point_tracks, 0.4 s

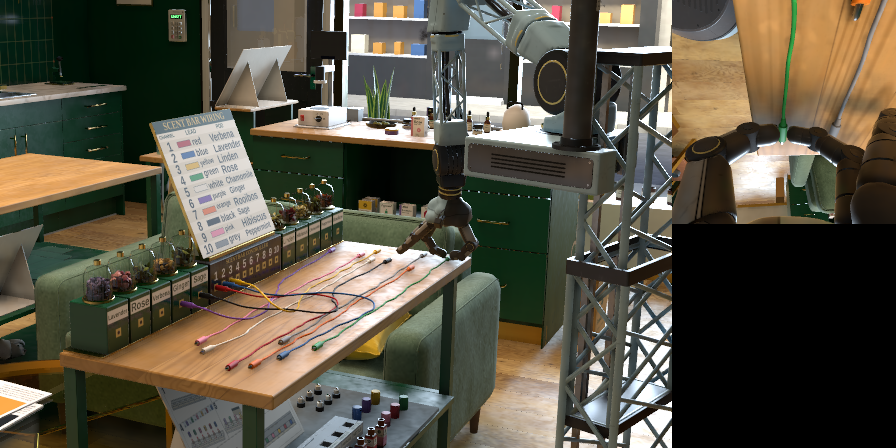R 294 87 2717, 1 91 42, -90 -17 41, 8, tips 0 -17 157, 30 122 159, 0 14 159, -30 123 158. Base. Camera 1569, 2 -98 -22
0: (448.3, 214.6, 2.668)
1: (451.8, 257.2, 2.712)
2: (441.9, 255.2, 2.723)
3: (0.000, -0.017, 0.157)
4: (0.030, 0.122, 0.159)
5: (0.000, 0.014, 0.159)
6: (-0.030, 0.123, 0.158)
base: (0.000, 0.000, 0.000)

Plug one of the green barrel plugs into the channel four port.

0: (448.4, 218.0, 2.670)
1: (452.4, 260.7, 2.713)
2: (441.3, 258.4, 2.726)
3: (0.000, -0.019, 0.158)
4: (0.030, 0.126, 0.156)
5: (0.000, 0.016, 0.160)
6: (-0.030, 0.124, 0.157)
